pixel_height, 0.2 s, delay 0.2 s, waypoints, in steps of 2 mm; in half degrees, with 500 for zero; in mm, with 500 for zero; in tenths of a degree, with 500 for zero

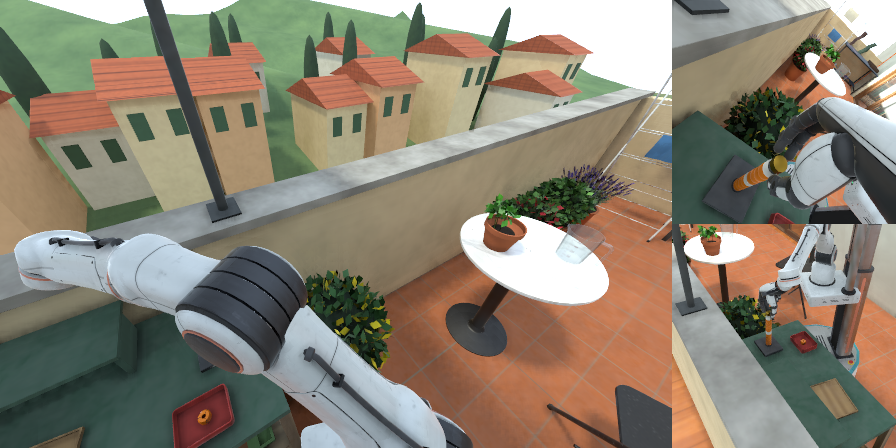R -364 568 380, 1 100 -2, 84 0 55, 36, tips 21 38 177, 34 95 178, 9 95 178, -14 58 87, -31 56 80. Base. Camera 1565, 0 62 78, 100 0 0

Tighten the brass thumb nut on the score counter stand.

R194303500501413501501t500500500i500501500m501500500r500498505l501500503 B500500500
